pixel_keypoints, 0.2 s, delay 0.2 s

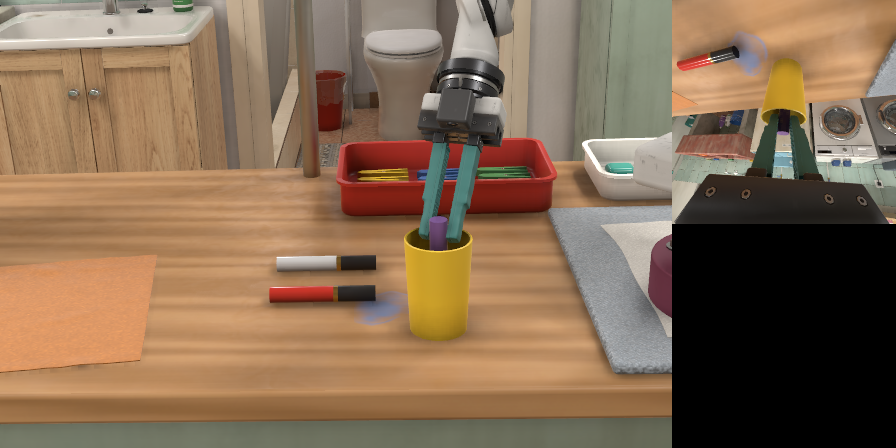R 105 4 980, -21 94 -26, 92 11 -37, 16. Camera 490, -4 -92 -38

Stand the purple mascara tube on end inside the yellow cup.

R625343501582503503626510500
